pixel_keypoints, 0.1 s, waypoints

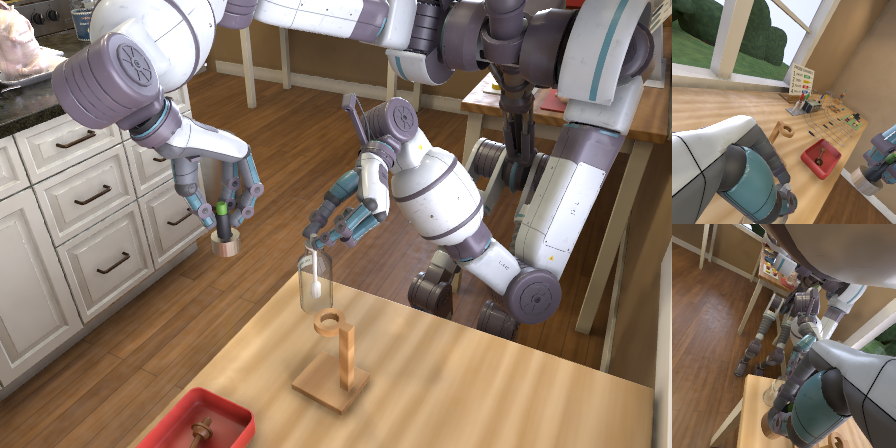R -170 -16 772, 0 84 54, 80 -33 51, 7, tips 22 43 153, 30 66 154, 5 74 154. L -27 19 865, -75 66 0, -47 -54 70, 4, tips 22 -39 154, 24 -72 155, 9 -55 83. Base. Camera 636, -1 -84 -54

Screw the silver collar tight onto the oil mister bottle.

R392362511396480512407471510t499515495i499495498m501490495 L537449503477511509488530498t500509500i499489500m500499504 B500500500
